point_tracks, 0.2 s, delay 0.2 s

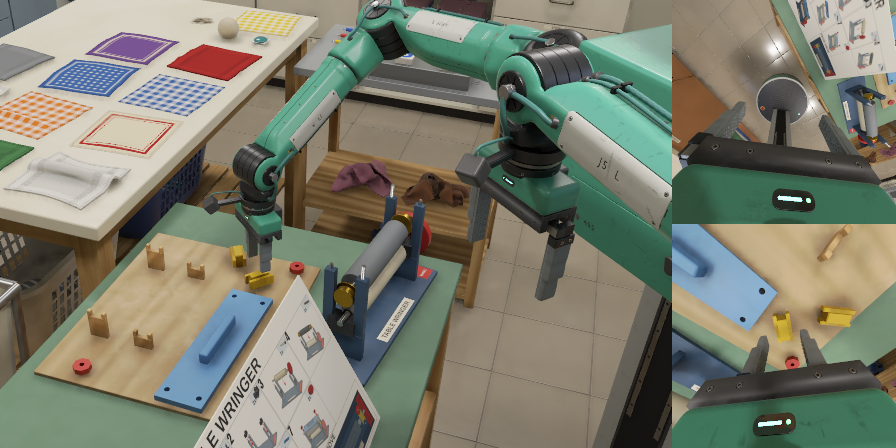R -154 68 1556, -4 83 56, -51 -50 70, 47. L 195 38 875, -4 83 55, -48 -50 72, 110. Base. Camera 999, 4 -83 -55
0: (257.0, 206.6, 1.489)
1: (265.2, 266.3, 1.532)
2: (250.4, 248.6, 1.579)
10: (527.7, 163.4, 0.809)
11: (473.4, 227.8, 0.922)
12: (548.2, 289.7, 0.828)
base: (0.000, 0.000, 0.000)

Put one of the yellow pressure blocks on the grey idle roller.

0: (257.6, 221.9, 1.508)
1: (265.7, 280.4, 1.551)
2: (251.0, 262.5, 1.598)
10: (527.9, 163.3, 0.809)
11: (473.4, 227.7, 0.922)
12: (548.2, 289.7, 0.828)
